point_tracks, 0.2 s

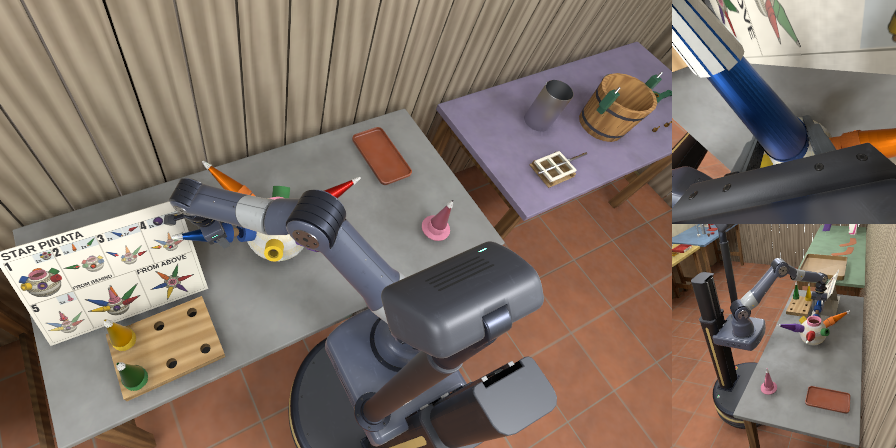R -313 29 1237, 10 41 91, -45 -80 40, 55. Base. Camera 1275, 12 -50 -86
0: (204.3, 215.1, 1.128)
1: (224.9, 244.8, 1.222)
2: (215.4, 222.8, 1.252)
base: (0.000, 0.000, 0.000)

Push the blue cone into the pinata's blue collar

0: (207.0, 216.2, 1.133)
1: (226.4, 243.6, 1.230)
2: (218.7, 225.8, 1.254)
